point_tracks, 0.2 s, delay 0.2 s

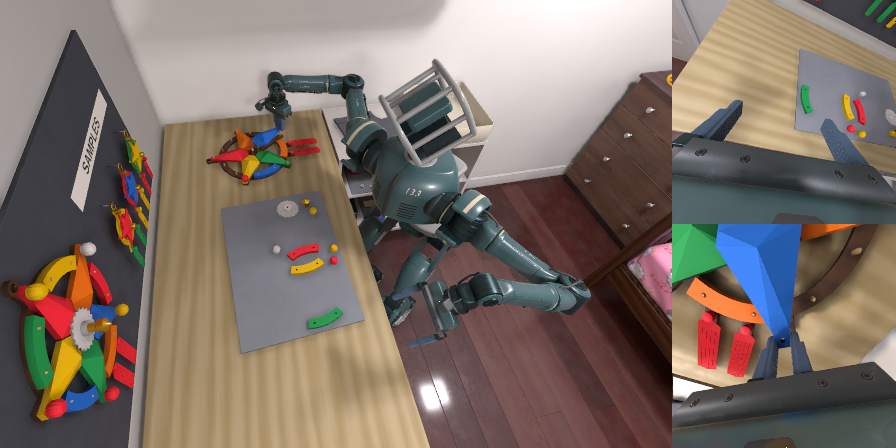R -241 -420 1554, -4 60 80, -77 -53 36, 18. L 174 240 908, -79 44 42, -23 -86 46, 110. Base. Camera 1077, 5 -59 -81
0: (276.6, 101.2, 1.457)
1: (282.3, 127.3, 1.547)
2: (275.9, 123.5, 1.560)
10: (448.4, 302.0, 0.857)
11: (396.3, 294.0, 0.938)
12: (412.7, 344.7, 0.878)
base: (0.000, 0.000, 0.000)

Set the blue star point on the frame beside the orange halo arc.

0: (276.9, 103.5, 1.470)
1: (282.0, 128.9, 1.561)
2: (276.6, 125.6, 1.572)
